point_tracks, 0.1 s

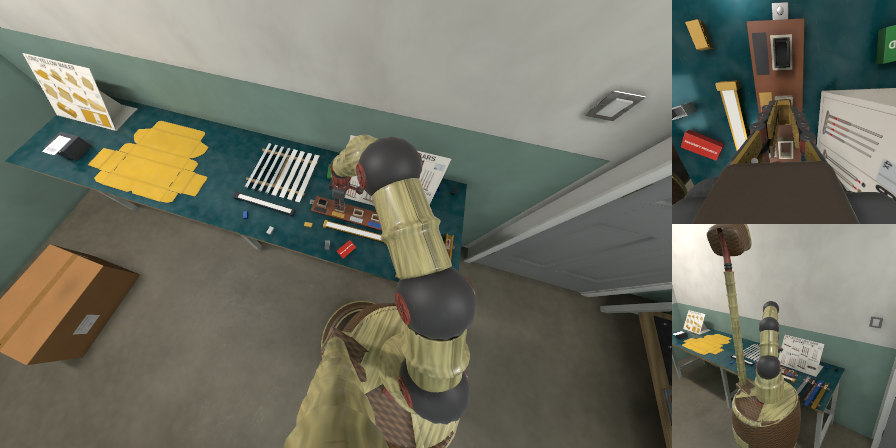R 20 -92 1048, 0 40 92, 29 -88 38, 19. Base. Head 31 66. Camera 1722, 0 -40 -92
0: (339.9, 189.6, 0.937)
1: (338.1, 206.8, 1.040)
2: (340.5, 199.8, 1.055)
base: (0.000, 0.000, 0.000)
head: (0.548, 1.154)

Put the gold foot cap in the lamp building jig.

0: (339.8, 190.5, 0.943)
1: (338.3, 206.7, 1.047)
2: (340.1, 201.3, 1.059)
